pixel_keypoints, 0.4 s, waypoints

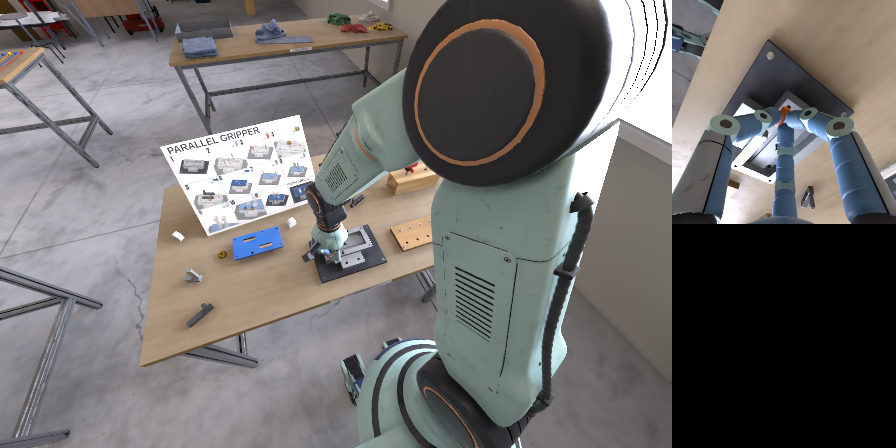R -18 86 665, -1 58 81, -45 -73 52, 6, tips 0 -12 146, 7 7 144, -8 7 145. Base. Camera 658, 0 -58 -81

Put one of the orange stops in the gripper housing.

R491506498494544502491537495t500504498i499497499m501497499 B500500500
